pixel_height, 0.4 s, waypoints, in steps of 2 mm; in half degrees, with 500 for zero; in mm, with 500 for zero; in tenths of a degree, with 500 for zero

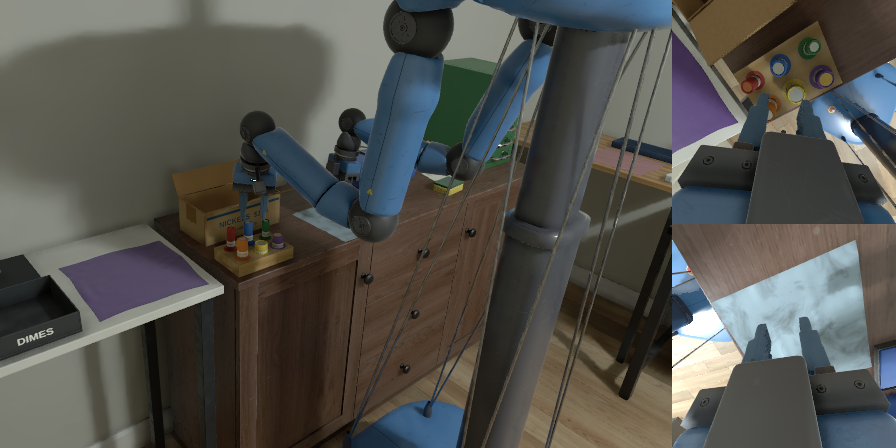R 49 634 1462, -12 99 -7, -57 -1 82, 36. L -153 571 1211, -6 98 21, 100 5 4, 36. Base. Camera 1511, 3 44 90, 100 -7 0

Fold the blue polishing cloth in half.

R361194429509479487500 L294209451489546500500 B500500500
